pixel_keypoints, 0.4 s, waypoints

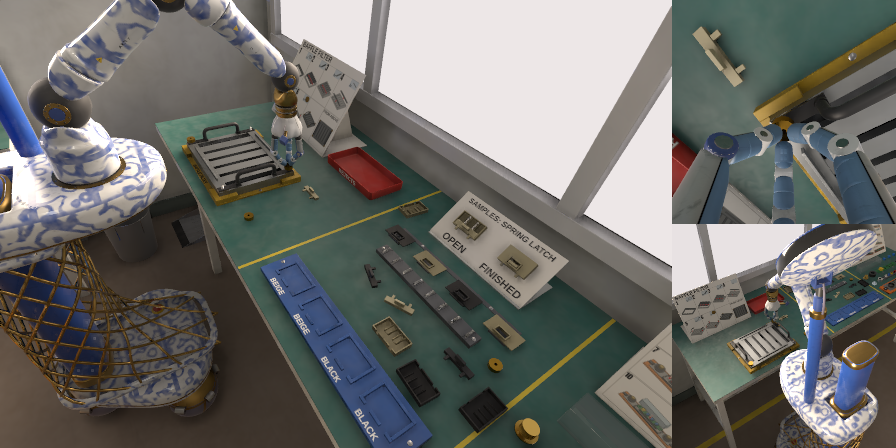R -146 -195 1139, -6 75 66, -87 -36 34, 8, tips 0 -11 146, 11 6 147, -11 6 147. Base. Camera 677, 6 -75 -66

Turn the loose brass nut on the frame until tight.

R450353505453408505450405505t500499501i500500500m500500500 B500500500
